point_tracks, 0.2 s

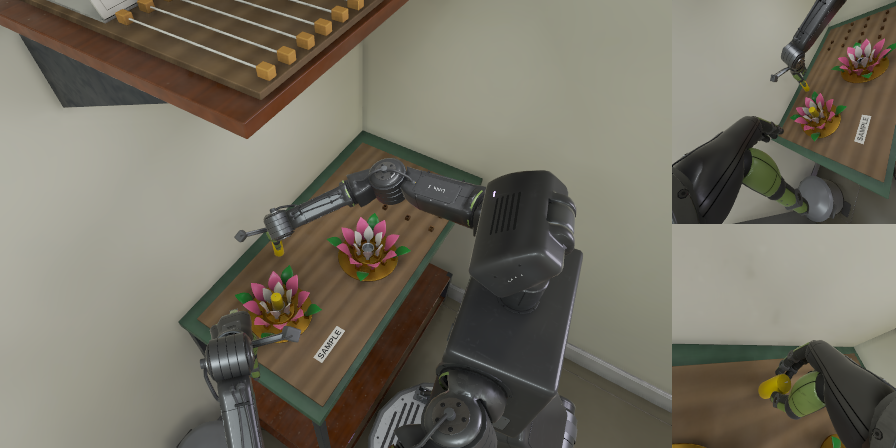R -176 51 1381, 5 62 78, -29 -74 61, 22, tips 16 27 124, 24 65 126, 6 65 125, -10 41 58, -22 41 53. L -174 249 943, 5 63 78, 32 73 -61, 96, tips 15 12 123, 21 -106 124, 4 -106 125, -13 -107 122, -28 -104 102. Base. Camera 1192, -4 -63 -78
0: (269.2, 214.3, 1.287)
1: (277.1, 245.7, 1.368)
2: (274.1, 234.8, 1.394)
3: (0.016, 0.027, 0.124)
4: (0.024, 0.065, 0.126)
5: (0.006, 0.065, 0.125)
6: (-0.010, 0.041, 0.058)
7: (-0.022, 0.041, 0.053)
10: (236.2, 318.5, 0.849)
11: (254.8, 372.8, 0.908)
12: (243.0, 321.7, 0.978)
13: (0.015, 0.012, 0.123)
14: (0.021, -0.106, 0.124)
15: (0.004, -0.106, 0.125)
16: (-0.013, -0.107, 0.122)
17: (-0.028, -0.104, 0.102)
base: (0.000, 0.000, 0.000)

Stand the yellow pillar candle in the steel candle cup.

0: (276.9, 206.3, 1.261)
1: (284.0, 236.9, 1.347)
2: (281.8, 229.8, 1.363)
3: (0.016, 0.042, 0.120)
4: (0.022, 0.056, 0.123)
5: (0.006, 0.057, 0.123)
6: (-0.010, 0.042, 0.056)
7: (-0.021, 0.041, 0.052)
10: (236.4, 318.3, 0.849)
11: (254.9, 372.7, 0.907)
12: (243.1, 321.6, 0.978)
